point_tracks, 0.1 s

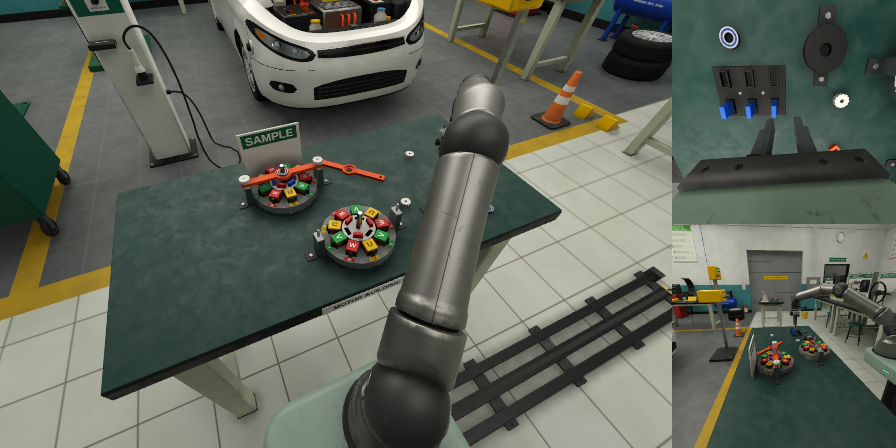R 337 -180 889, -1 66 75, -89 34 -31, 27. Camera 671, 0 -66 -76
0: (459.5, 127.6, 0.799)
1: (452.3, 161.4, 0.896)
2: (440.3, 165.7, 0.881)

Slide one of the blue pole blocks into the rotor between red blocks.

0: (458.9, 137.0, 0.833)
1: (452.6, 168.5, 0.930)
2: (440.5, 172.4, 0.917)
